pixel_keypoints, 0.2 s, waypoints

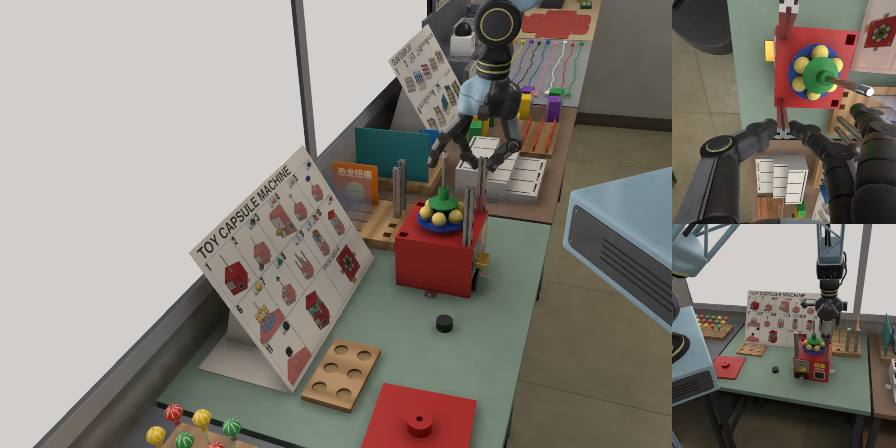R 293 -128 1219, 3 84 55, -92 -19 34, 9, tips 0 -19 175, 30 95 176, 0 13 177, -30 103 173. Camera 785, -7 -85 -52

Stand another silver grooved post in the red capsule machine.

R651319500650405501638403500t500499500i500500500m500501500r500501500
